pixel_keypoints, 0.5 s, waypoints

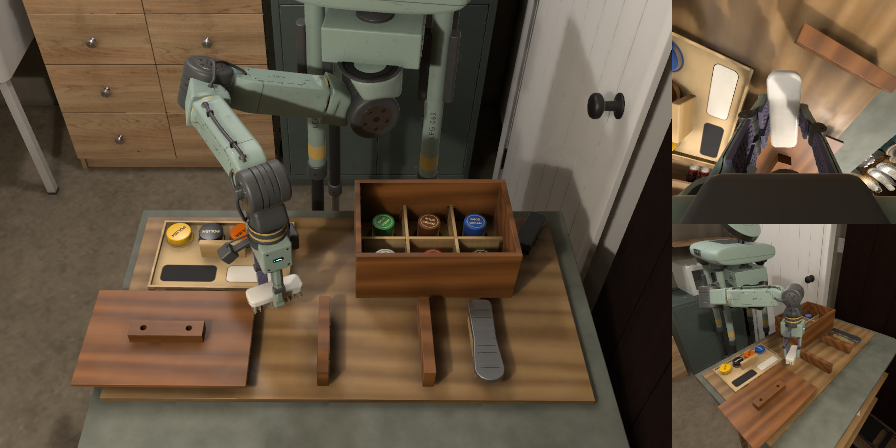R -109 114 1270, 0 70 72, 40 65 -64, 34. Base. Camera 1097, -1 -69 -72

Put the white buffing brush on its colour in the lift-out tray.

R408466555414528543414540560 B500500500
